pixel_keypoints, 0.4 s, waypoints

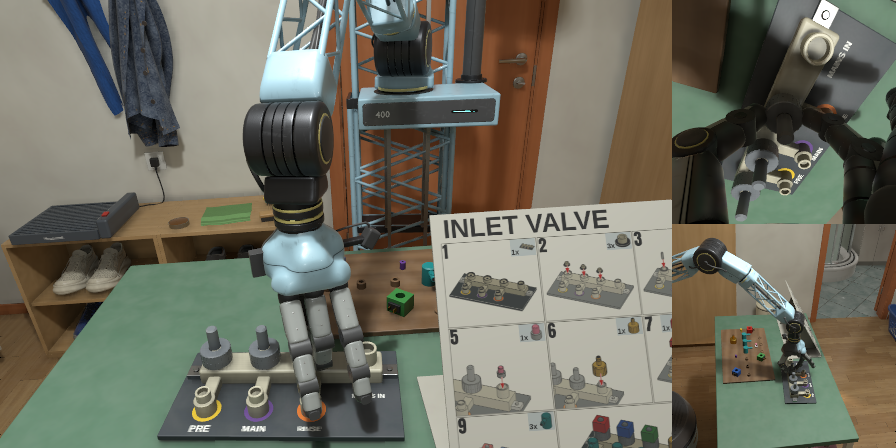R -31 161 601, 7 92 39, 31 35 -89, 32, tips 0 -29 176, 30 107 170, 0 27 178, -30 107 170. Base. Camera 458, -6 -91 -42

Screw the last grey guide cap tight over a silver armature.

R470559501482664489471690512t500516495i500491505m500476491r500491505 B500500500
